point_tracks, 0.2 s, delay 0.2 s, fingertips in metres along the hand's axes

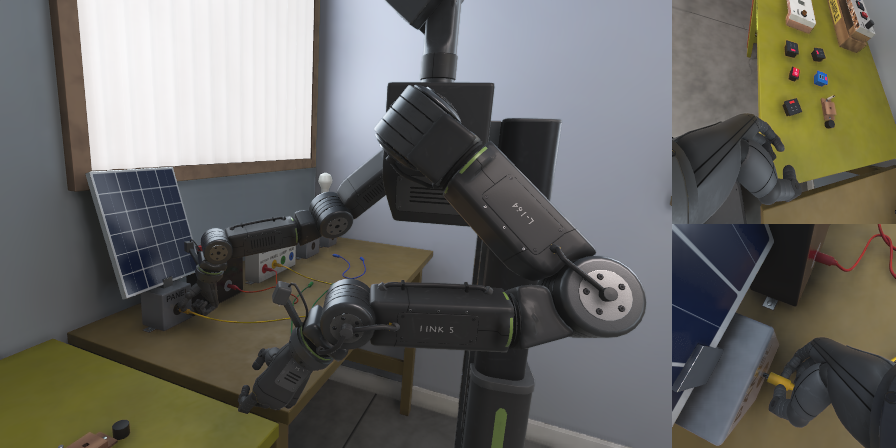R -378 225 1009, -65 73 -22, 32 52 79, 3, tips 15 27 90, 16 48 92, 6 37 55, -8 35 49, -18 34 45. L -128 228 598, -58 25 77, 34 -79 51, 12, tips 14 -22 90, 14 -57 92, 5 -36 63, -8 -34 55, -18 -33 50. Base. Camera 477, 4 -98 -21
0: (218.2, 277.0, 1.035)
1: (180.9, 311.7, 1.000)
2: (186.5, 314.8, 1.018)
3 thumb: (0.015, 0.027, 0.090)
4 index: (0.016, 0.048, 0.092)
5 middle: (0.006, 0.037, 0.055)
6 ring: (-0.008, 0.035, 0.049)
7 little: (-0.018, 0.034, 0.045)
10: (288.6, 380.9, 0.505)
11: (253.5, 366.2, 0.606)
12: (243.8, 387.7, 0.590)
13 thumb: (0.014, -0.022, 0.090)
14 index: (0.014, -0.057, 0.092)
15 middle: (0.005, -0.036, 0.063)
16 ring: (-0.008, -0.034, 0.055)
17 little: (-0.018, -0.033, 0.050)
base: (0.000, 0.000, 0.000)

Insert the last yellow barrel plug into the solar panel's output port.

0: (217.2, 276.5, 1.036)
1: (180.3, 311.4, 1.002)
2: (185.2, 314.2, 1.017)
3 thumb: (0.016, 0.033, 0.088)
4 index: (0.016, 0.043, 0.090)
6 ring: (-0.008, 0.035, 0.050)
7 little: (-0.017, 0.034, 0.045)
10: (288.5, 380.9, 0.505)
11: (253.5, 366.1, 0.606)
12: (243.7, 387.9, 0.590)
13 thumb: (0.014, -0.021, 0.091)
14 index: (0.015, -0.057, 0.092)
15 middle: (0.006, -0.036, 0.063)
17 little: (-0.018, -0.033, 0.049)
